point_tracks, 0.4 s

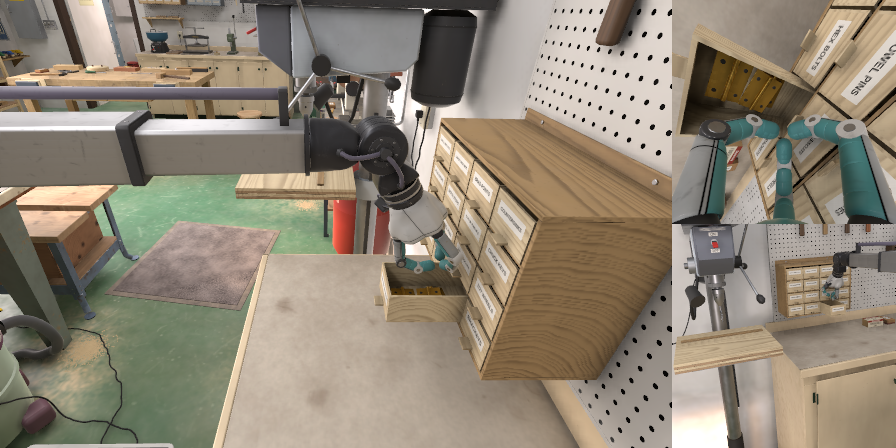R 180 71 612, 49 74 46, 87 -43 -23, 12, tips 0 -14 132, 12 7 132, -12 7 133. Camera 606, 3 -85 -52
0: (412.1, 211.4, 0.557)
1: (430.0, 267.5, 0.616)
2: (447.5, 260.1, 0.609)
3: (0.000, -0.014, 0.132)
4: (0.012, 0.007, 0.132)
5: (-0.012, 0.007, 0.133)

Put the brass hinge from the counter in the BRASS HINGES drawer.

0: (413.1, 208.8, 0.554)
1: (430.6, 265.5, 0.614)
2: (448.1, 258.2, 0.606)
5: (-0.012, 0.008, 0.133)
